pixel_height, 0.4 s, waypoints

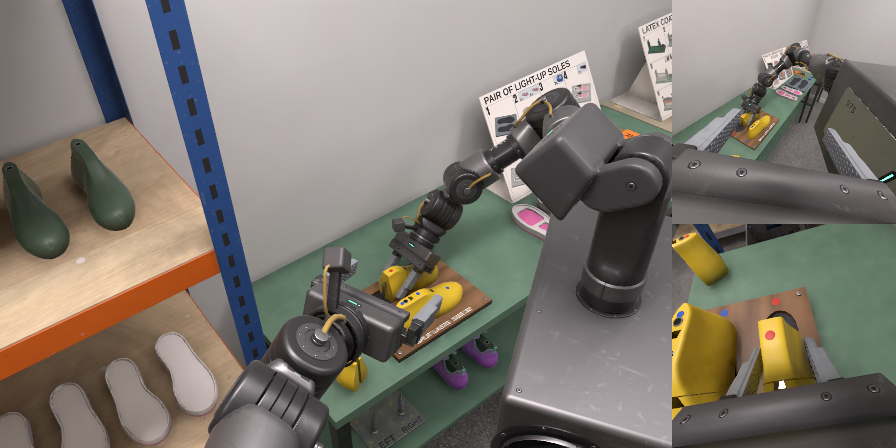R 49 988 992, -58 70 -42, -59 0 81, 54. L 25 544 546, 47 33 82, 85 9 -53, 110. Base. Camera 1019, -5 62 78, 100 8 0

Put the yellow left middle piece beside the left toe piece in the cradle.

R391285030500500500515 L389286475 B500500500
